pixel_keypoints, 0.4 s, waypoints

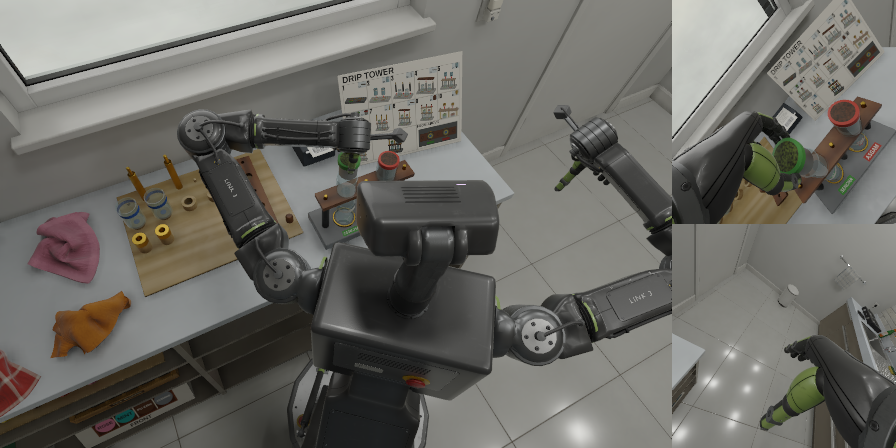R 581 -105 1030, -3 53 85, 93 -30 22, 96, tips 15 -12 123, 21 106 124, 4 106 125, -13 107 122, -28 104 102. L 32 -164 1081, -4 52 85, 10 85 -51, 50, tips 15 -11 124, 24 -76 125, 6 -76 125, -10 -43 56, -22 -41 51. Base. Camera 1941, 3 -52 -85

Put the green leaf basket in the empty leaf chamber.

R769382500721443500760423500 L514351509513415510510391504t501476497i499512498m501512497r500500500l500500500 B500500500
